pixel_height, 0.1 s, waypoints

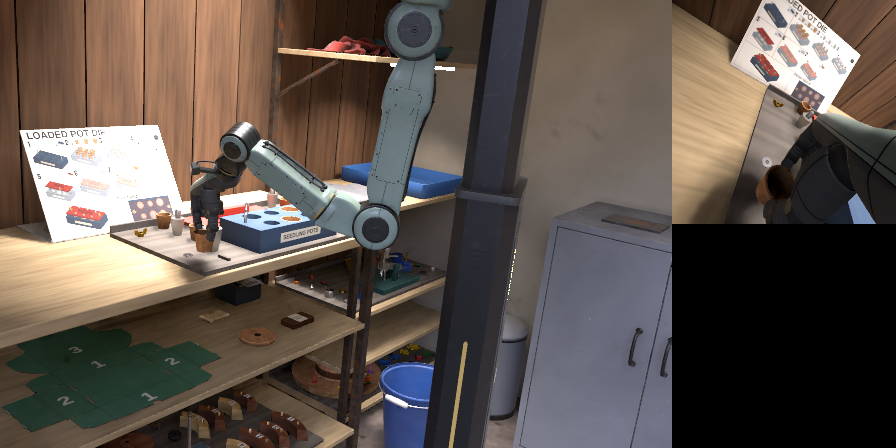R -276 435 1502, -1 100 0, -57 0 82, 28, tips 20 23 148, 20 87 150, 8 52 86, -13 49 76. Base. Camera 528, 2 25 97, 100 -8 0

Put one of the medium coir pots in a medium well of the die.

R206211136500500500486t500503500i500497499m500500499r500500501 B500500500
